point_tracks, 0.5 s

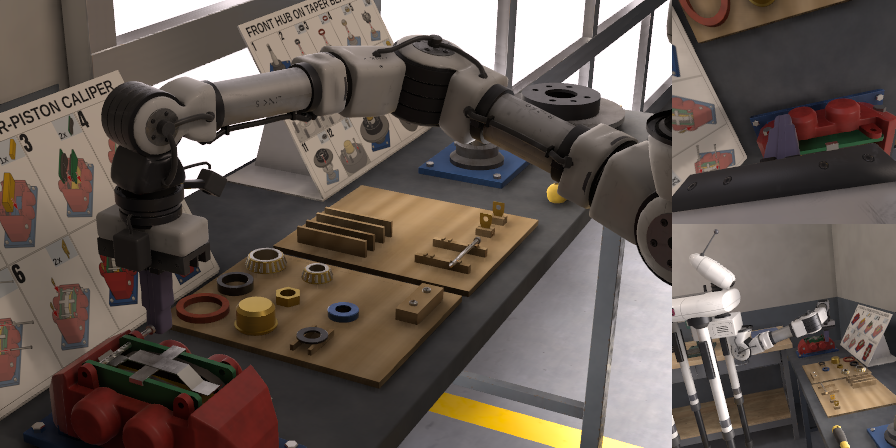R -188 102 1173, 1 92 39, 88 18 -44, 0. Base. Camera 1536, 0 -92 -40
0: (150.2, 214.7, 1.126)
1: (150.8, 316.5, 1.177)
2: (165.9, 320.7, 1.169)
base: (0.000, 0.000, 0.000)

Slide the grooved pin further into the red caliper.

0: (135.9, 222.9, 1.107)
1: (137.1, 326.2, 1.158)
2: (152.4, 330.4, 1.149)
